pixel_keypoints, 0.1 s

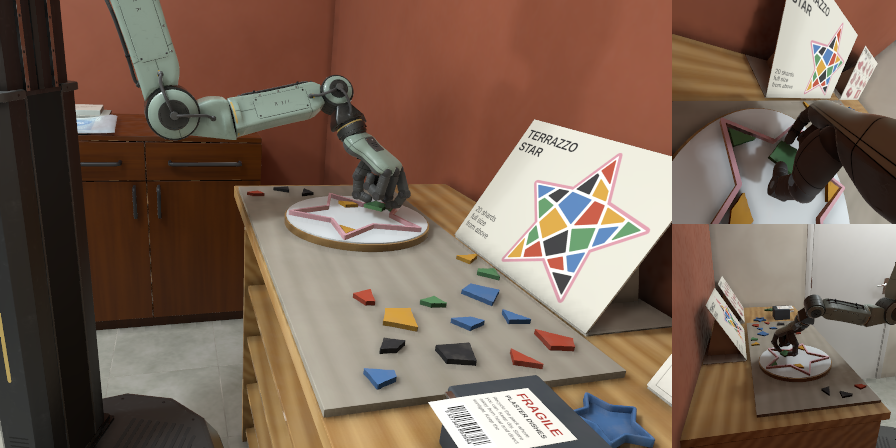R 92 -37 1183, -7 94 34, 82 25 -52, 21, tips 22 28 129, 23 83 131, 8 54 76, -13 51 68. Base. Camera 409, 7 -94 -34

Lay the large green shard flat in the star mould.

R545401502534477498544481505t500504498i501495498m500499501r500499500
